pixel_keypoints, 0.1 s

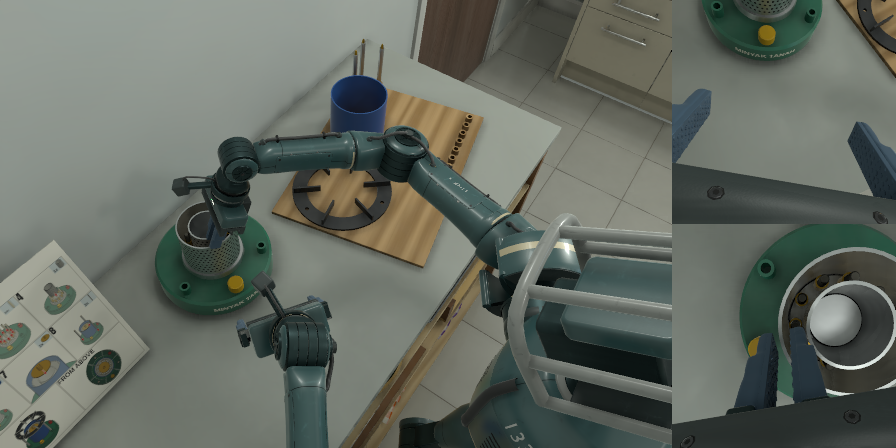R -236 28 1142, -34 66 67, -41 -75 52, 12. L -95 148 962, -25 -5 97, 93 -30 23, 110. Base. Camera 1127, 2 -59 -81

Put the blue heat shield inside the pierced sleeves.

R402431502392506502387485505
